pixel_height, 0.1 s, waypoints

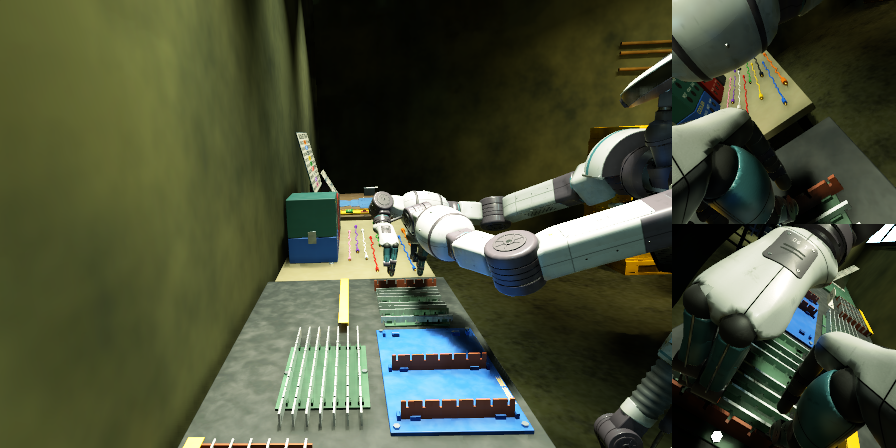R 175 480 1477, -1 100 -8, -2 -8 -100, 1, tips 22 43 153, 24 74 155, 9 54 93. L 278 479 1474, 0 100 6, -4 6 -100, 1, tips 21 -43 153, 24 -73 155, 9 -54 93. Base. Camera 558, -1 20 98, 100 4 0

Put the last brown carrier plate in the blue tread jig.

R389279038499500500499t500500500i499500500m500500500 L418278037500500501499t500500500i500501500m500501499 B500501500
